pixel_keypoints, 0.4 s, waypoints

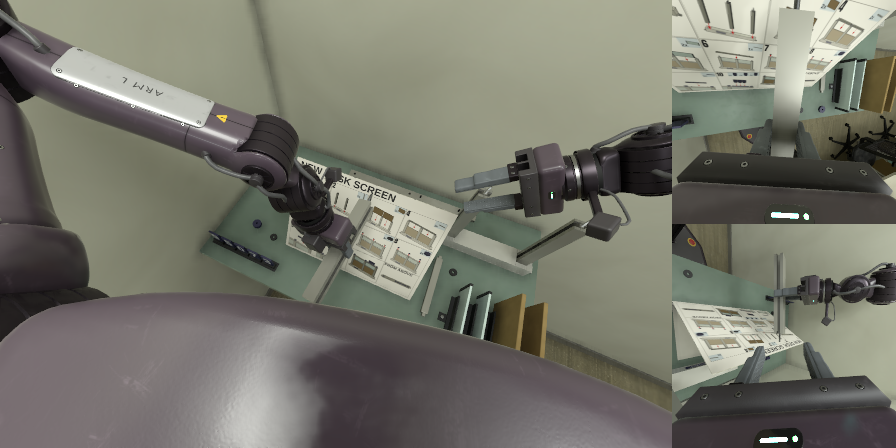R 223 -46 433, -80 14 58, -57 -49 -66, 55. L 9 54 552, 35 51 79, 80 28 -53, 30. Base. Camera 772, 0 -48 -88

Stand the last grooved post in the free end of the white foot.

R722432501634475501624438501 L481480493511529498505521474 B500500500
